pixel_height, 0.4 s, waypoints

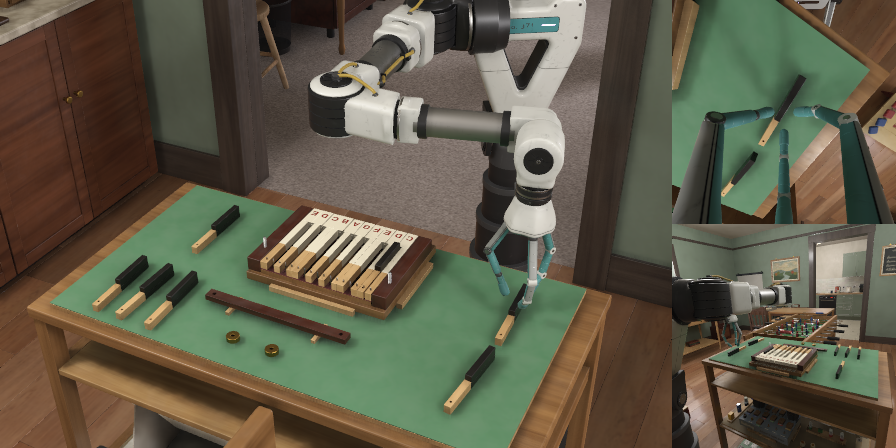R 298 1007 1309, -3 100 1, 89 3 -46, 35, tips 0 -24 199, 20 12 200, -21 12 199. Base. Camera 1072, -1 54 84, 100 3 0

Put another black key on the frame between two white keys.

R517302045500500500501t500500500i499499500m500500500 B500500500
